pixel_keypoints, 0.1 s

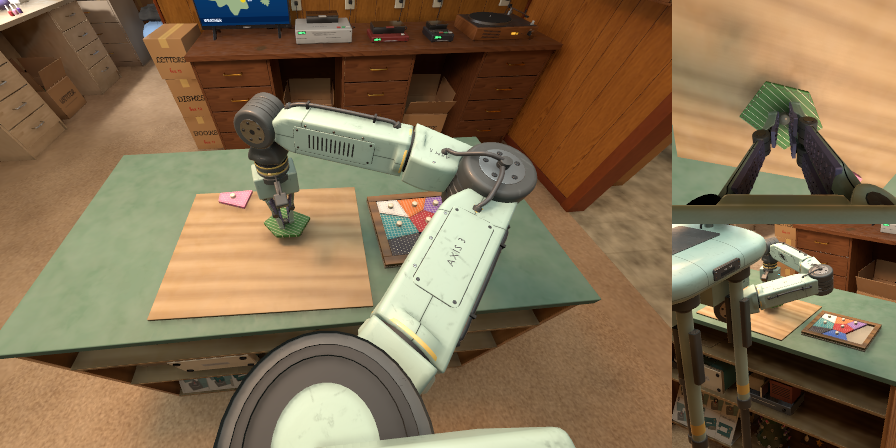R -122 -17 619, 0 63 78, -96 23 -18, 12. Base. Head -5 51. Camera 542, 0 -63 -78

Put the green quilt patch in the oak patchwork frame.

R441430496455486496445488498 E500500
